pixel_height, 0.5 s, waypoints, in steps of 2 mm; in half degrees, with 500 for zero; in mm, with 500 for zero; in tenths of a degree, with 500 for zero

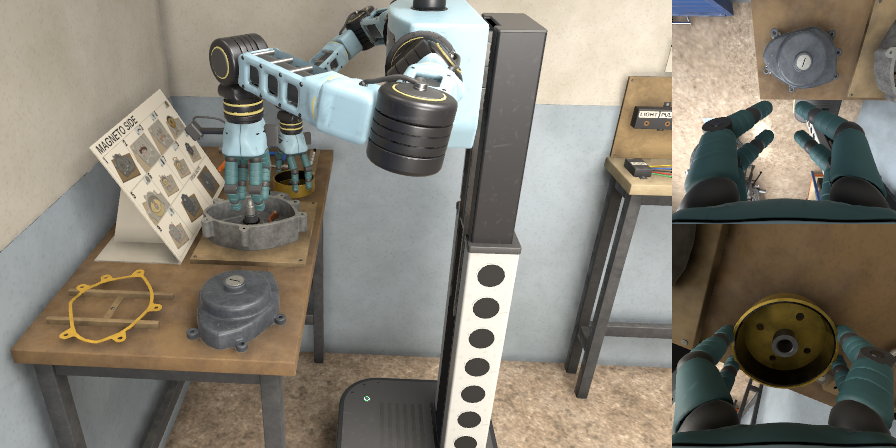R -113 648 1464, 1 100 -1, -46 1 89, 100, tips 19 -57 131, 19 59 130, -19 61 131, -19 -58 130. L -136 413 855, 0 100 0, 6 0 100, 23, tips 19 19 131, 19 -20 131, -19 -20 131, -19 20 131. Base. Camera 1520, 0 47 88, 100 0 0

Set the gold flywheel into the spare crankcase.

R291170448500500500482t500531502i500449499m500447499r500549499 L250197554500500500499i500500500m500500499r500501500
